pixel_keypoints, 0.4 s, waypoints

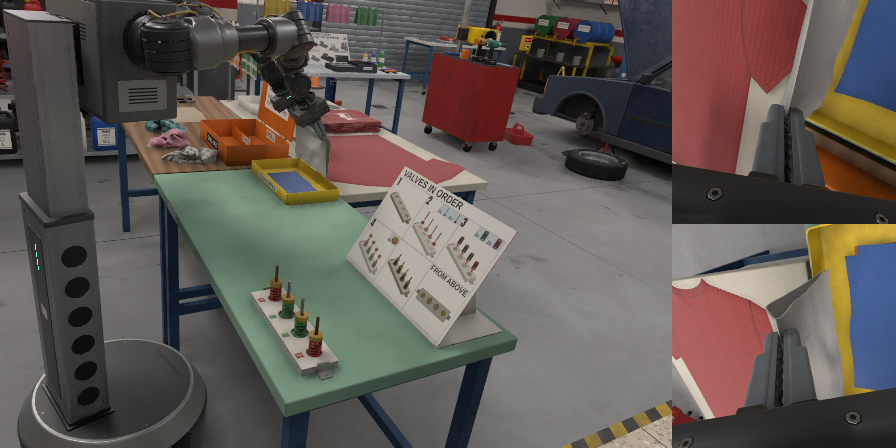R -46 -300 1823, 36 72 59, -81 56 -19, 2. L -140 -382 1980, 36 72 59, -81 56 -19, 3. Base. Camera 697, 11 -91 -41

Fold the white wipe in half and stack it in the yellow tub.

R473323500488366500485369501 L449303500459348500466341501 B500500501
